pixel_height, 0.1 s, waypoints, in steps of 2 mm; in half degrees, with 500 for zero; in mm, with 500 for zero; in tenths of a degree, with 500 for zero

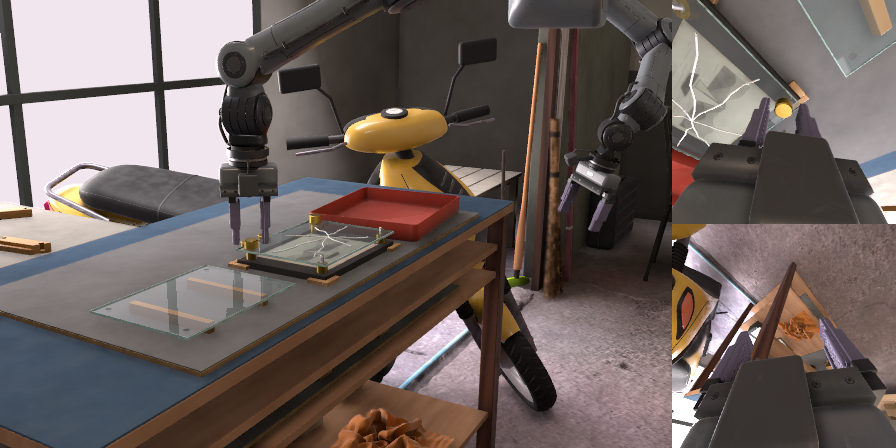R 577 428 1698, -28 95 11, 43 23 -87, 94. L -146 338 1214, 0 100 0, -100 0 -10, 38. Base. Camera 1260, 0 25 97, 100 0 0

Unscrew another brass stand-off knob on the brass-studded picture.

R579215416500501499500 L250237459500504500500 B500500500
